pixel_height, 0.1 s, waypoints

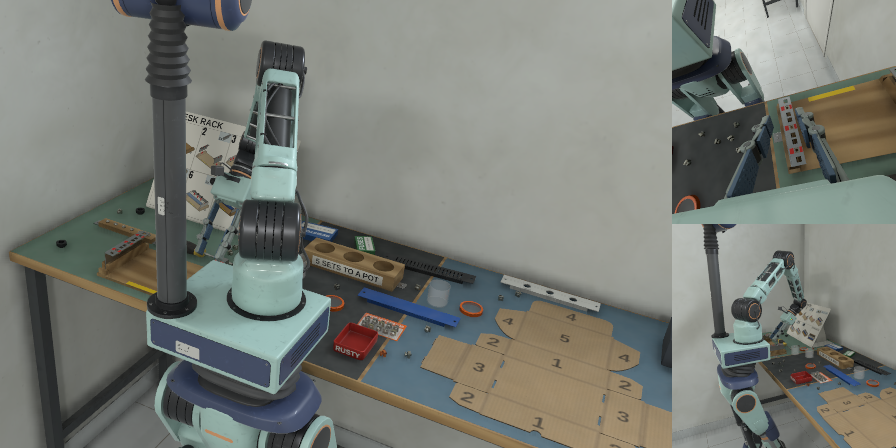R -219 840 1477, -28 74 -62, -91 1 42, 42. Base. Camera 962, 4 45 89, 100 -9 0

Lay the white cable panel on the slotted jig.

R211247122501500500500 B500478500
